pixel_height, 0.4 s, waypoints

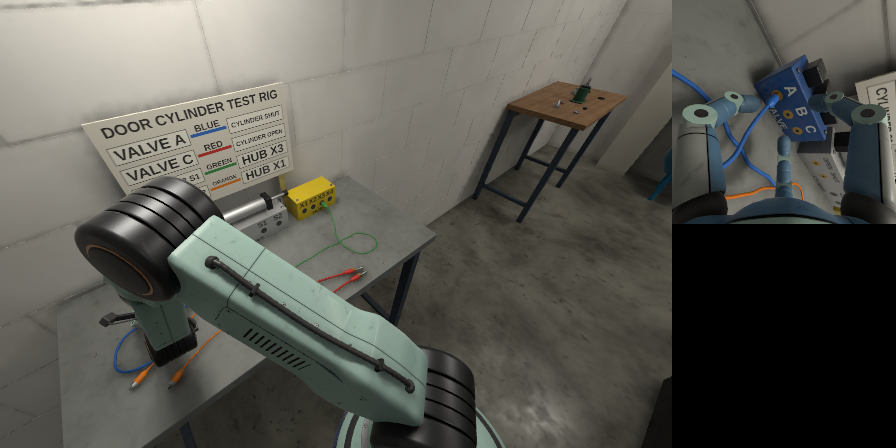R -485 617 402, -66 36 66, 48 -46 74, 61, tips 0 -38 141, 34 19 143, -34 19 143. Base. Camera 703, 0 68 73, 100 0 0

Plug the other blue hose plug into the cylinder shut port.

R167287096487470498512t500493505i505503504m495503504 B500500500
